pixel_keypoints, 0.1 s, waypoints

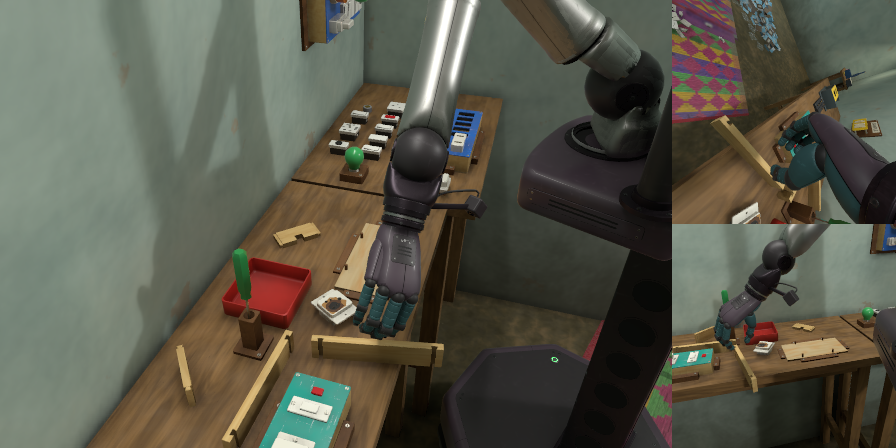R 65 134 793, -32 74 59, 3 63 -77, 31, tips 15 24 124, 21 69 125, 4 70 125, -13 71 122, -27 72 110. Camera 682, -2 -80 -60

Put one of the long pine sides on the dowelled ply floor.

R578556518546627513549662516t500500500i500500500m500500500r500501500
